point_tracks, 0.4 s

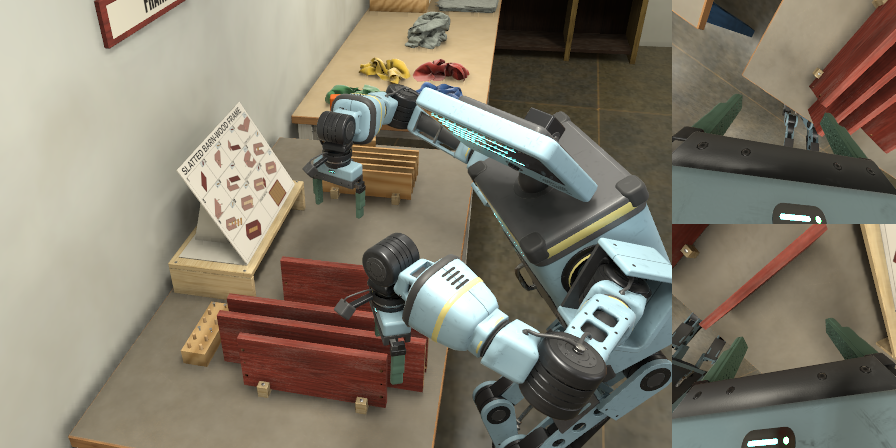R 8 -45 1629, 3 83 55, -82 -29 49, 110. L 94 230 1193, 2 83 56, -17 -54 82, 110. Base. Camera 1117, -3 -84 -55
0: (336.6, 161.1, 1.562)
1: (360.4, 212.1, 1.597)
2: (316.8, 197.2, 1.661)
10: (388.7, 300.3, 1.126)
11: (379.1, 327.2, 1.246)
12: (396.4, 378.3, 1.139)
base: (0.000, 0.000, 0.000)

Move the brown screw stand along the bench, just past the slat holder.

0: (336.5, 161.2, 1.562)
1: (360.3, 212.2, 1.596)
2: (316.7, 197.3, 1.661)
10: (388.5, 300.5, 1.126)
11: (378.9, 327.3, 1.246)
12: (396.2, 378.4, 1.139)
base: (0.044, 0.067, 0.086)
